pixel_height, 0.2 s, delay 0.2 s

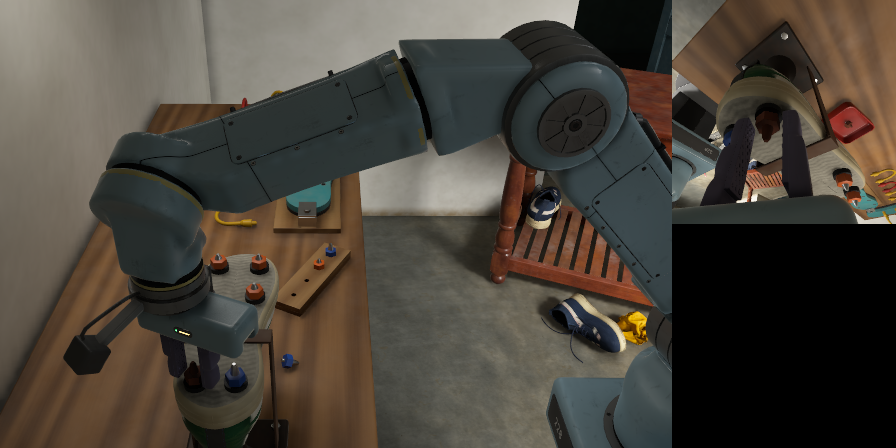R -144 474 470, 0 100 0, -92 -1 40, 26. Camera 681, 0 55 83, 100 -1 0

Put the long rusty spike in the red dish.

R185365207500500500475
